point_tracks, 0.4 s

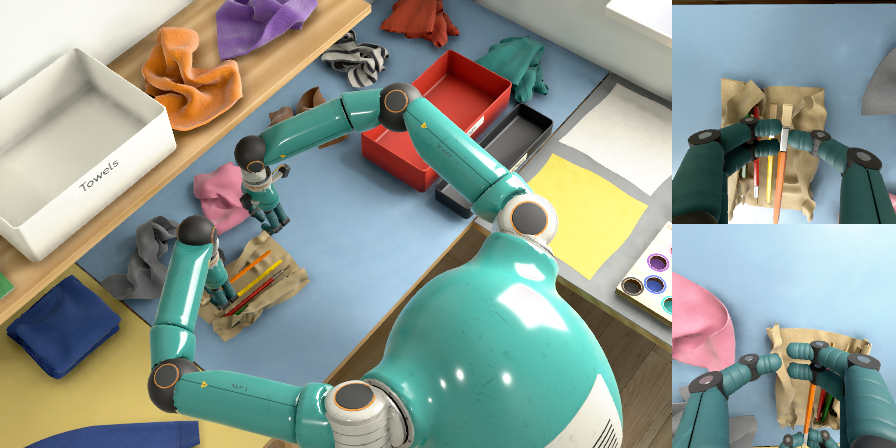R -153 -2 1887, 4 57 82, 75 52 -40, 5, tips 0 -11 130, 12 11 131, -12 11 131. L -253 151 1824, 3 57 82, -72 -56 41, 5, tips 0 12 129, 12 -10 130, -12 -11 130. Base. Camera 1614, -4 -57 -82
0: (258.2, 188.5, 1.788)
1: (260.2, 219.1, 1.891)
2: (268.4, 225.0, 1.882)
3: (0.000, -0.011, 0.130)
4: (0.012, 0.011, 0.131)
5: (-0.012, 0.011, 0.131)
10: (205.5, 265.1, 1.725)
11: (210.4, 291.6, 1.830)
12: (218.4, 298.8, 1.819)
13: (0.000, 0.012, 0.129)
14: (0.012, -0.010, 0.130)
15: (-0.012, -0.011, 0.130)
base: (0.000, 0.000, 0.000)

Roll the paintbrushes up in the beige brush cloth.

0: (258.2, 188.6, 1.788)
1: (260.2, 219.2, 1.891)
2: (268.4, 225.1, 1.882)
10: (206.1, 265.4, 1.729)
11: (211.9, 292.5, 1.832)
12: (218.1, 298.2, 1.824)
13: (0.000, 0.009, 0.128)
14: (0.012, -0.007, 0.129)
15: (-0.012, -0.008, 0.129)
